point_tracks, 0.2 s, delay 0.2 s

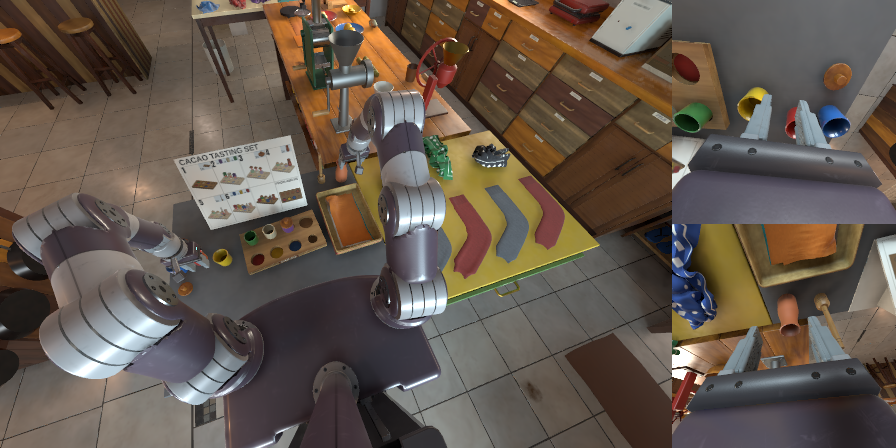R 56 -241 883, -10 17 98, -96 25 -14, 66. L -470 141 769, 0 48 88, -96 25 -13, 35. Base. Camera 844, 0 -49 -87
0: (354.8, 146.6, 0.766)
1: (359.4, 159.6, 0.889)
2: (338.8, 164.3, 0.878)
10: (176.5, 251.0, 0.664)
11: (189.9, 266.3, 0.766)
12: (206.6, 261.8, 0.773)
base: (0.000, 0.000, 0.000)

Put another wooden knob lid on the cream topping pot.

0: (354.7, 146.6, 0.766)
1: (359.4, 159.6, 0.889)
2: (338.8, 164.3, 0.877)
10: (154.4, 265.5, 0.655)
11: (170.5, 279.1, 0.756)
12: (187.7, 274.6, 0.764)
